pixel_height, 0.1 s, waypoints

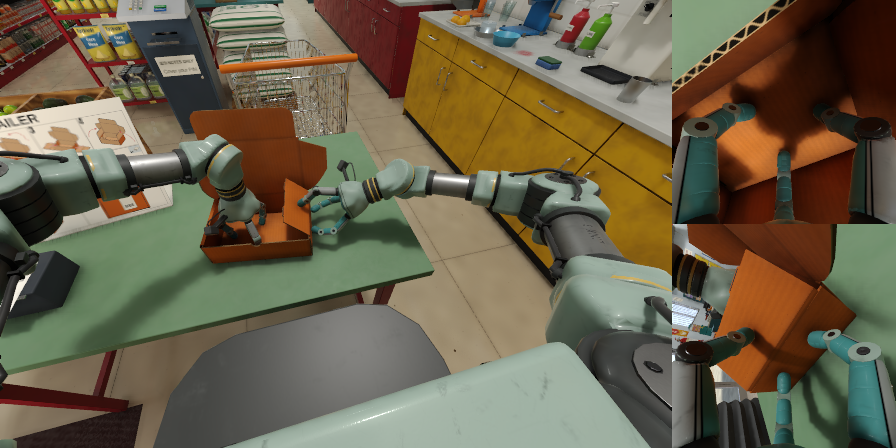R -63 477 428, -91 41 -8, 41 91 4, 66, tips 0 -46 146, 33 20 145, -34 20 145. L -229 531 407, 1 100 0, -100 1 -10, 74, tips 0 45 147, 39 -22 147, -39 -22 146. Base. Camera 548, 0 77 64, 100 0 0

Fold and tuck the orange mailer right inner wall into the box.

R305214065506509469534t500489500i518509501m482511502 L251235006500500501499t500501500i497499501m502498501 B500500500
